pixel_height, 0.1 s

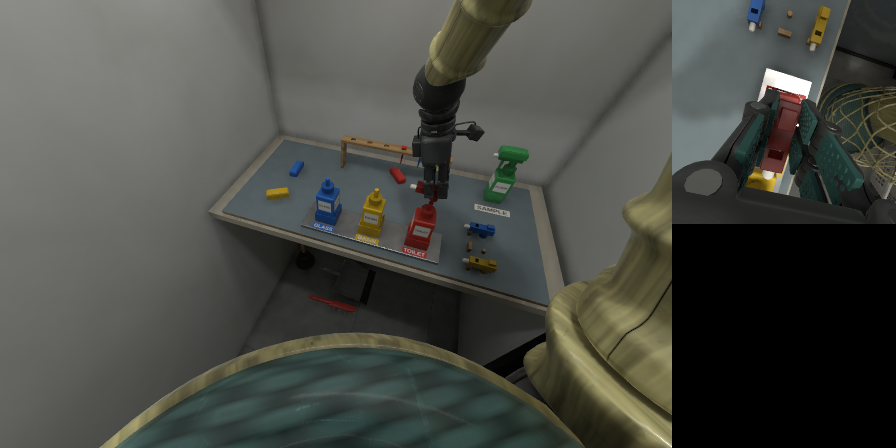R 239 413 468, 24 97 -8, -34 1 -94, 21. Camera 644, 0 76 65, 100 0 0

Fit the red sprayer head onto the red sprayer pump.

R435187227500500500479
